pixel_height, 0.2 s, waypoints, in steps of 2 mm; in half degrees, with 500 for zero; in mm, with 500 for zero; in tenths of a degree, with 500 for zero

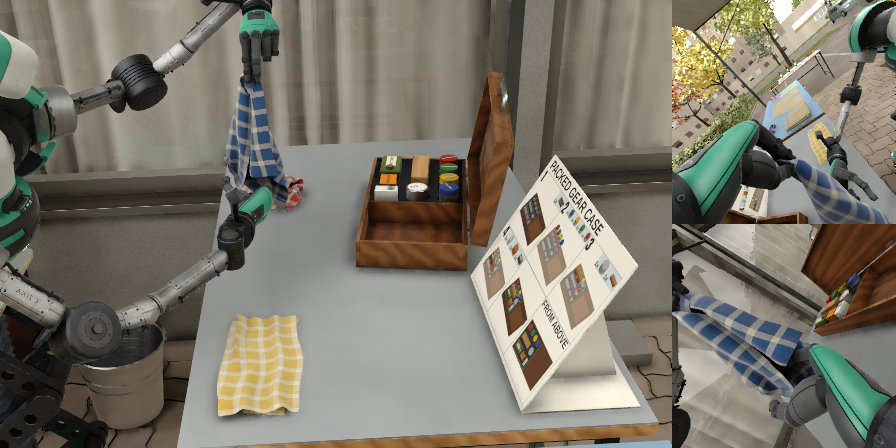R -223 704 1579, -49 -18 85, 87 -1 50, 37, tips 15 21 125, 23 72 126, 6 72 126, -10 40 66, -22 39 59. L -177 487 1581, 3 94 -34, -9 34 94, 0, tips 13 -38 125, 25 -48 125, 6 -49 126, -10 -43 56, -22 -42 51. Base. Camera 1702, -1 46 89, 100 3 0

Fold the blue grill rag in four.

R238177499500500500493t500505500i500494500m500494500r500500500l500500499 L253076608500500500501t503483494i497508497m499507496r500500500l500500500 B500500500
